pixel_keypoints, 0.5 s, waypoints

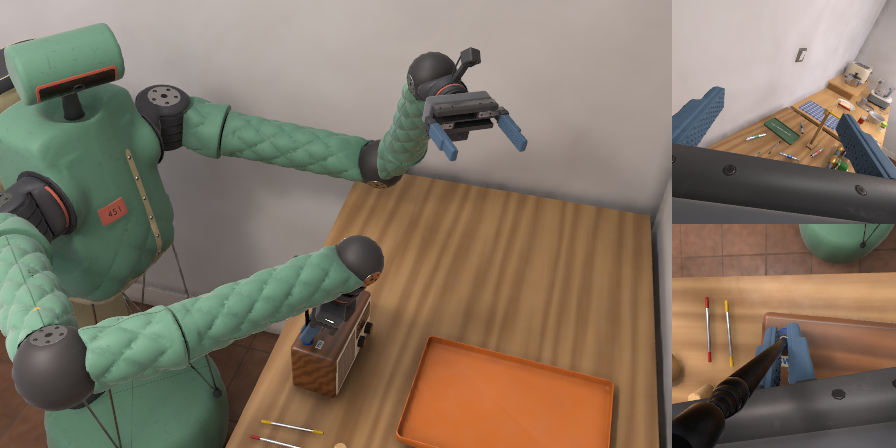R -53 203 1379, -44 67 60, 8 -63 77, 9. L 234 -120 1149, 31 66 -69, -95 15 -29, 110. Base. Camera 1171, 0 -77 -63

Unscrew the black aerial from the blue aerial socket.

R500600501470673497473647505 L616321500611391500684376500 B500500500
